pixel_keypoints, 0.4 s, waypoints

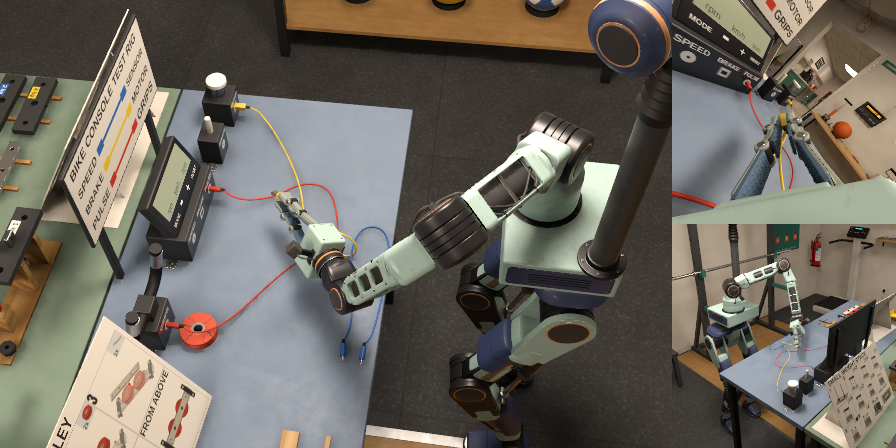R -105 -42 1790, -48 -63 61, 34 -78 -53, 11. Base. Camera 1523, -4 -58 -81

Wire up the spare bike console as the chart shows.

R454539505419496498419485499 B500500500
